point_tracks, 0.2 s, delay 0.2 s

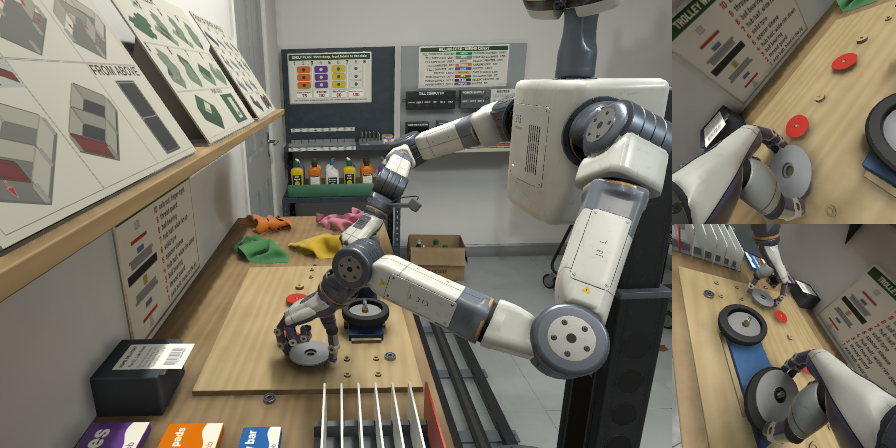R 61 116 1137, 2 95 30, -79 20 -58, 73, tips 14 4 124, 24 92 126, 6 92 126, -11 43 56, -22 42 51. L -47 236 887, 3 96 29, 92 9 -38, 74, tips 15 -3 125, 24 -92 125, 6 -92 125, -10 -40 58, -21 -40 53. Base. Camera 522, -2 -96 -29
0: (360.3, 223.8, 1.101)
1: (375.1, 266.6, 1.164)
2: (345.4, 276.7, 1.110)
3: (0.014, 0.004, 0.124)
4: (0.024, 0.092, 0.126)
5: (0.006, 0.092, 0.126)
6: (-0.011, 0.043, 0.056)
7: (-0.022, 0.042, 0.051)
10: (306.9, 290.7, 0.852)
11: (332.9, 354.2, 0.869)
12: (287.6, 344.8, 0.904)
13: (0.015, -0.003, 0.125)
14: (0.024, -0.092, 0.125)
15: (0.006, -0.092, 0.125)
16: (-0.010, -0.040, 0.058)
17: (-0.021, -0.040, 0.053)
base: (0.000, 0.000, 0.000)

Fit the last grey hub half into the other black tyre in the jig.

0: (360.3, 224.6, 1.101)
1: (372.9, 268.1, 1.160)
2: (347.8, 276.6, 1.115)
3: (0.015, 0.016, 0.125)
4: (0.024, 0.087, 0.127)
5: (0.006, 0.085, 0.125)
6: (-0.011, 0.044, 0.055)
7: (-0.021, 0.041, 0.051)
10: (316.0, 258.0, 0.855)
11: (337.5, 321.9, 0.873)
12: (300.2, 314.0, 0.907)
13: (0.015, -0.014, 0.125)
14: (0.024, -0.087, 0.126)
15: (0.006, -0.086, 0.124)
16: (-0.010, -0.041, 0.057)
17: (-0.022, -0.042, 0.051)
